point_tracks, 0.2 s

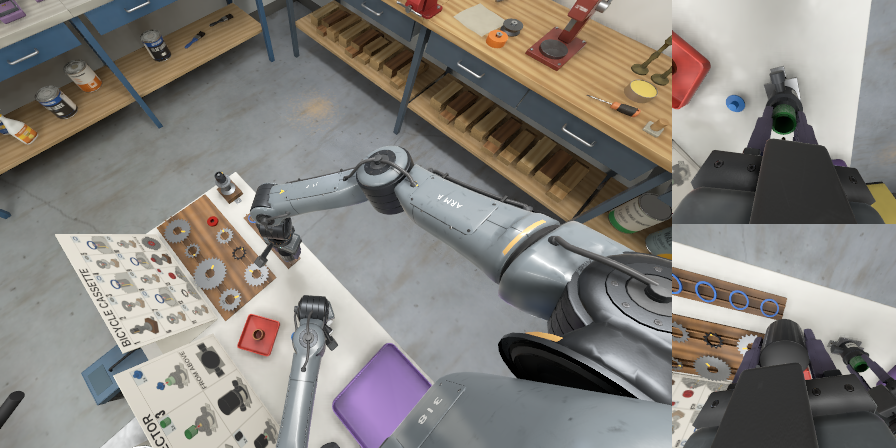R -153 84 893, 0 40 92, 93 34 -15, 56. L -55 297 885, 0 40 91, 94 -31 14, 32. Base. Camera 1807, 0 -40 -92
0: (280.3, 236.0, 0.783)
1: (276.3, 245.4, 0.899)
2: (297.8, 253.8, 0.888)
10: (314.9, 313.3, 0.775)
11: (325.2, 314.5, 0.888)
12: (309.5, 320.5, 0.881)
base: (0.000, 0.000, 0.000)

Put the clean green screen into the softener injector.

0: (280.3, 235.9, 0.783)
1: (277.9, 246.0, 0.898)
2: (296.2, 253.1, 0.888)
10: (314.9, 313.2, 0.776)
11: (327.3, 313.7, 0.890)
12: (307.4, 321.3, 0.881)
